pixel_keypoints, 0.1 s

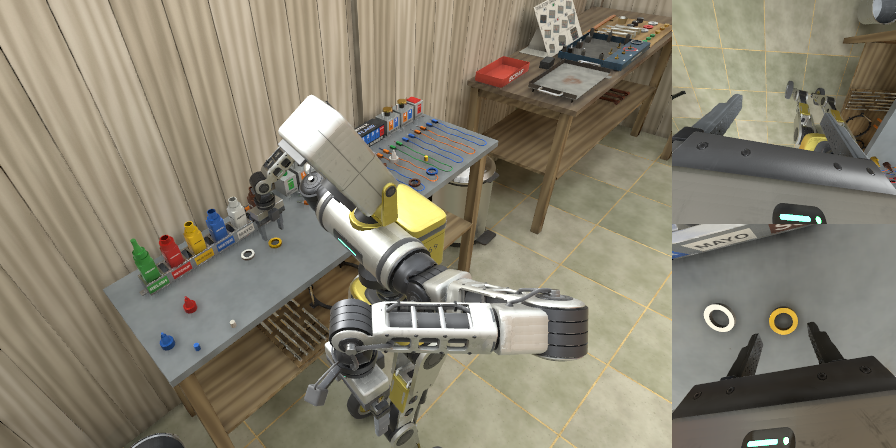R -222 26 1586, 9 75 65, 70 -52 50, 64. L 41 301 774, 9 75 65, -54 -51 67, 110. Base. Camera 1095, -9 -75 -65

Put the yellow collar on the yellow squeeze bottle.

R431473504428521503446502503 L518702500 B500500500
